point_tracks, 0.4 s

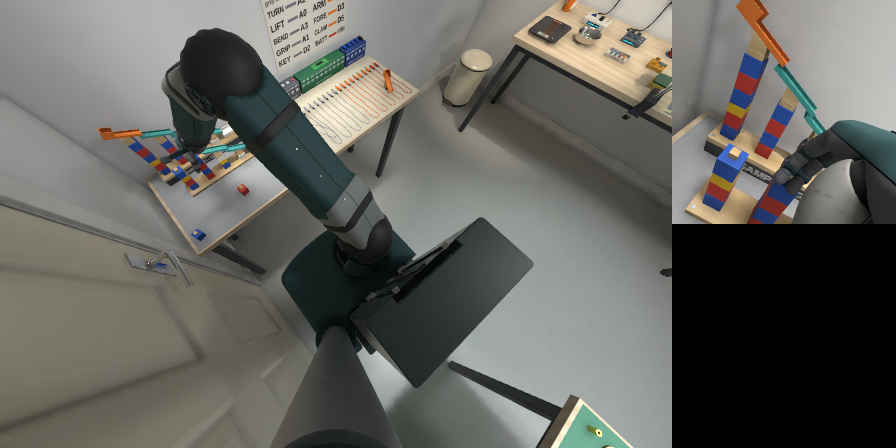R -485 -205 763, -23 49 84, -61 -75 27, 46, tips 15 17 124, 21 77 125, 4 78 125. Base. Camera 1583, 0 -36 -93
0: (180.2, 133.6, 0.662)
1: (196.9, 169.3, 0.754)
2: (188.5, 156.3, 0.772)
3: (0.015, 0.017, 0.124)
4: (0.021, 0.077, 0.125)
5: (0.004, 0.078, 0.125)
base: (0.000, 0.000, 0.000)

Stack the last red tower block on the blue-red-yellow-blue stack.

0: (216.7, 149.9, 0.703)
1: (232.2, 180.7, 0.799)
2: (223.0, 168.7, 0.817)
5: (0.004, 0.077, 0.125)
